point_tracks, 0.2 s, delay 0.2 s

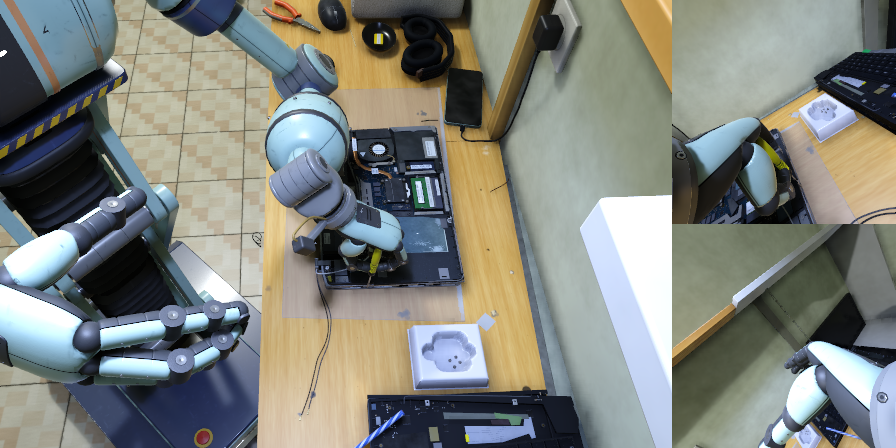R -107 23 369, 68 -37 63, 67 67 -33, 96, tips 15 -12 123, 21 106 124, 4 106 125, -13 107 122. L 58 71 849, -1 61 79, -100 2 -3, 0, tips 18 -35 106, 19 -56 108, 7 -45 63, -10 -43 56. Camera 814, 1 -55 -84
0: (-18.2, 347.5, 0.293)
1: (129.8, 200.6, 0.388)
2: (227.9, 319.4, 0.349)
3: (0.015, -0.012, 0.123)
4: (0.021, 0.106, 0.124)
5: (0.004, 0.106, 0.125)
6: (-0.013, 0.107, 0.122)
10: (377.9, 220.9, 0.754)
11: (366.0, 268.8, 0.848)
12: (379.2, 268.5, 0.849)
13: (0.018, -0.035, 0.106)
14: (0.019, -0.056, 0.108)
15: (0.007, -0.045, 0.063)
16: (-0.010, -0.043, 0.056)

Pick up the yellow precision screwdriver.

0: (-18.5, 346.8, 0.293)
1: (129.6, 200.0, 0.388)
2: (227.8, 318.7, 0.349)
10: (378.1, 224.0, 0.750)
11: (366.1, 266.6, 0.850)
12: (378.9, 266.3, 0.850)
13: (0.018, -0.041, 0.103)
14: (0.020, -0.049, 0.104)
15: (0.007, -0.045, 0.064)
